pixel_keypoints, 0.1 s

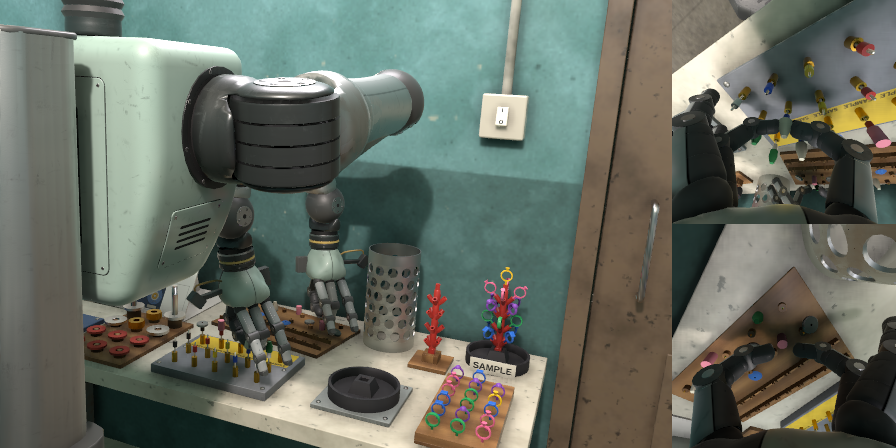R -26 191 1283, -2 99 14, 38 14 -91, 19, tips 0 -19 129, 23 102 129, 0 17 130, -23 102 129. L -144 210 1081, 11 97 24, -60 -13 79, 8, tips 0 15 127, 23 -78 145, 0 -11 130, -23 -78 145. Base. Camera 500, 5 -97 -22

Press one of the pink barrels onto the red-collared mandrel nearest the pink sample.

R487559502483641504491651500t500500500i500500500m500500500r500500500 L404588501411685498416690504t500492497i500499500m500516491r500500500 B500500500
